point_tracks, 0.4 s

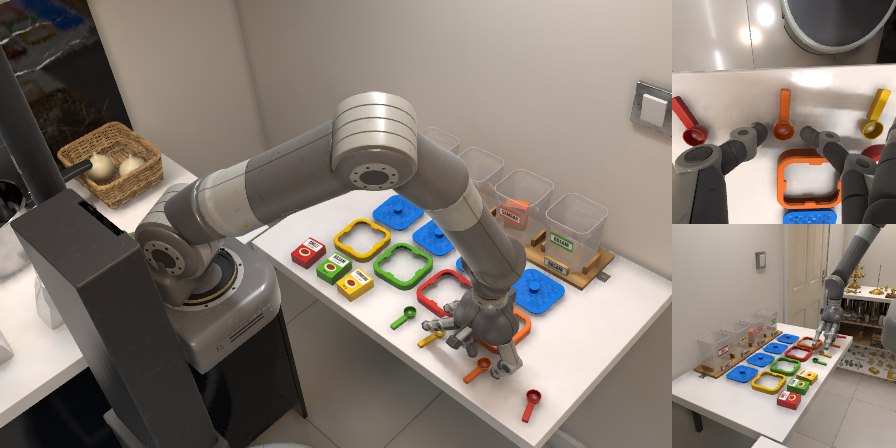R 281 255 1405, 9 71 70, -62 -51 60, 39, tips 0 -32 176, 30 123 158, 0 30 178, -30 124 157. Camera 1193, -11 -73 -67
0: (486.9, 317.9, 1.322)
1: (494.9, 367.0, 1.388)
2: (471.9, 348.0, 1.423)
3: (0.000, -0.032, 0.176)
4: (0.030, 0.123, 0.158)
5: (0.000, 0.030, 0.178)
6: (-0.030, 0.124, 0.157)

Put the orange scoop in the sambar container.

0: (486.6, 320.1, 1.326)
1: (495.0, 369.1, 1.391)
2: (471.8, 349.8, 1.427)
3: (0.000, -0.033, 0.176)
4: (0.030, 0.125, 0.156)
